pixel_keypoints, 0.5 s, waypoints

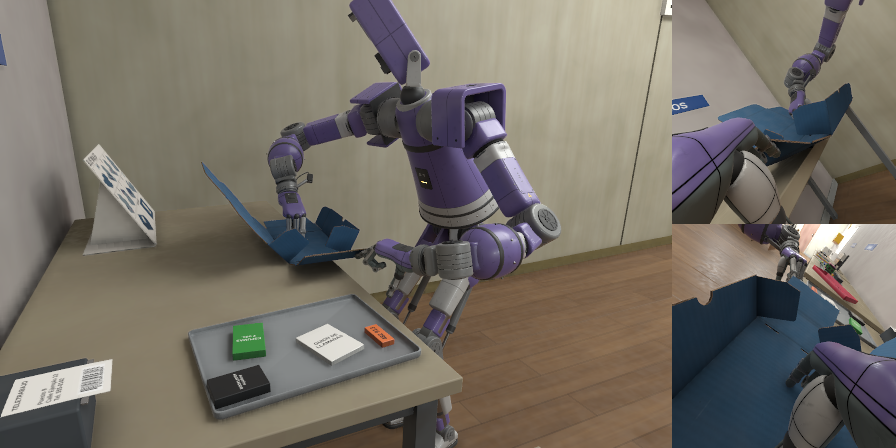R -112 44 1311, 1 96 28, 30 26 -92, 58, tips 15 -4 124, 14 95 126, 6 43 74, -10 40 65. L 90 116 1049, -47 64 60, 61 73 -30, 71, tips 15 12 123, 15 -104 124, 6 -44 75, -10 -41 66. Base. Camera 1230, -1 -96 -29

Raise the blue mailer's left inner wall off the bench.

R460465502460518500464529506t500502501i501500500m500500500r500500499 L525474487519552486501504510t500500500i500497498m500500500r500500500 B500500500
